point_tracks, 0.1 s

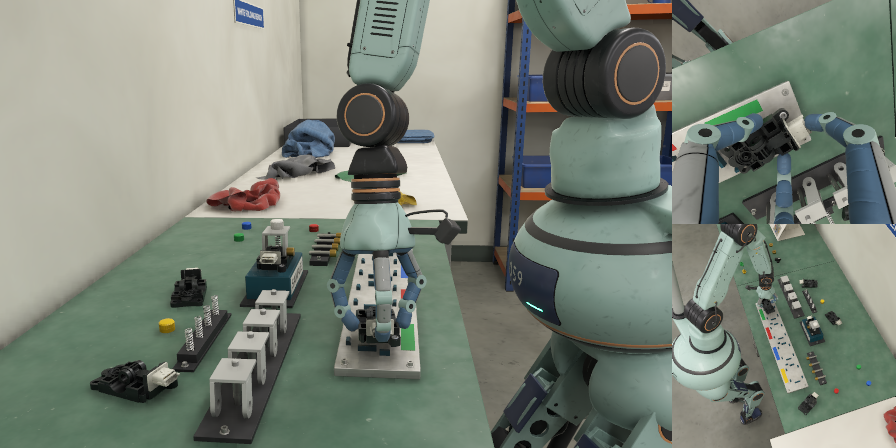R 54 122 712, 3 100 8, -85 7 -52, 55, tips 0 -36 146, 30 17 146, -31 18 146. Base. Camera 364, -2 -96 -27
0: (375.7, 224.8, 0.703)
1: (402.2, 316.8, 0.732)
2: (353.2, 326.3, 0.693)
3: (0.000, -0.036, 0.146)
4: (0.030, 0.017, 0.146)
5: (-0.031, 0.018, 0.146)
base: (0.000, 0.000, 0.000)

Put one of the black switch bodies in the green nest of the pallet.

0: (370.4, 220.8, 0.720)
1: (390.9, 312.5, 0.743)
2: (349.5, 317.7, 0.718)
3: (0.000, -0.028, 0.144)
4: (0.021, 0.012, 0.143)
5: (-0.022, 0.012, 0.143)
